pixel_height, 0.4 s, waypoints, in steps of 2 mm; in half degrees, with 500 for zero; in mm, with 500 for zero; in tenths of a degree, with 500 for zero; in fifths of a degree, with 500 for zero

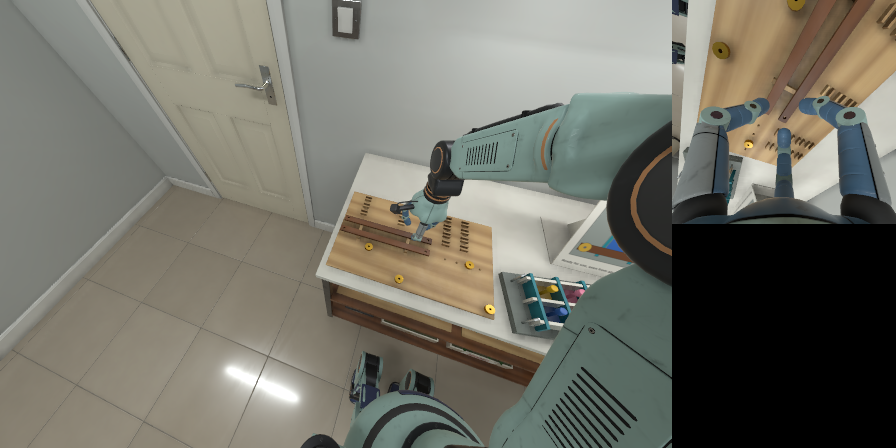R 230 547 333, 0 100 0, 34 -1 94, 40, tips 0 -28 147, 24 14 146, -24 14 146. Base. Head 19 58. Camera 1473, 0 84 54, 100 0 0

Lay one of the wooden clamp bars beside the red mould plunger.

R387229438500498500501t500500500i500500500m499500500 B500500500
